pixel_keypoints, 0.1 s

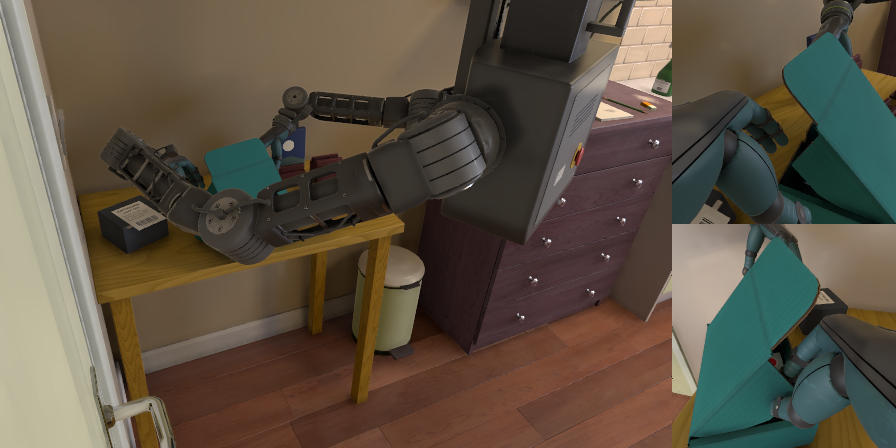R -178 -124 1357, 10 100 2, -92 10 -39, 3, tips 14 37 124, 20 53 124, 4 56 126, -13 50 122. L -325 -69 1197, 39 72 58, 4 61 -79, 67, tips 14 -6 125, 21 -88 126, 4 -88 126, -13 -88 122. Base. Camera 752, 7 -84 -53

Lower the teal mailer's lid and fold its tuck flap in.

R428362501435430500430430503t503502500i500499500m500495498r500500500 L331388481352475480358431497t501514500i500486500m500486500r500487499 B500500500
